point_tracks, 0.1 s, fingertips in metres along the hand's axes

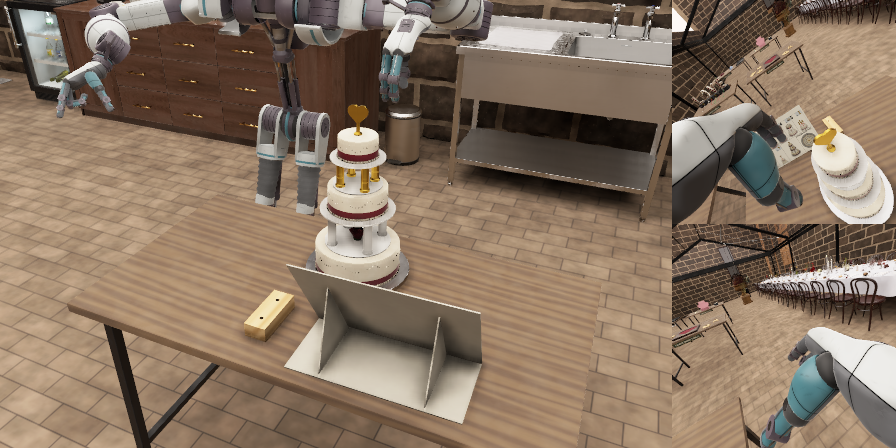R -764 -347 1806, 26 93 -24, -94 19 -30, 85, tips 21 -14 152, 21 129 153, 8 54 93. L 149 -334 1455, 1 86 51, 41 -47 78, 86, tips 22 -4 153, 30 -111 155, 6 -111 154. Base. Camera 1750, -1 -86 -51
0: (77.5, 74.4, 1.835)
1: (102.0, 106.6, 1.822)
2: (65.3, 111.1, 1.791)
3 thumb: (0.021, -0.014, 0.152)
4 index: (0.021, 0.129, 0.153)
5 middle: (0.008, 0.054, 0.093)
10: (398.0, 36.6, 1.394)
11: (402.6, 80.5, 1.497)
12: (388.4, 93.0, 1.413)
13 thumb: (0.022, -0.004, 0.153)
14 index: (0.030, -0.111, 0.155)
15 middle: (0.006, -0.111, 0.154)
base: (0.000, 0.000, 0.000)

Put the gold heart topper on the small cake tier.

0: (77.4, 74.4, 1.835)
1: (101.9, 106.7, 1.822)
2: (65.2, 111.2, 1.791)
3 thumb: (0.022, -0.014, 0.152)
4 index: (0.021, 0.130, 0.153)
10: (422.3, 36.9, 1.392)
11: (425.5, 80.8, 1.495)
12: (412.6, 93.5, 1.412)
13 thumb: (0.022, -0.005, 0.153)
14 index: (0.030, -0.110, 0.155)
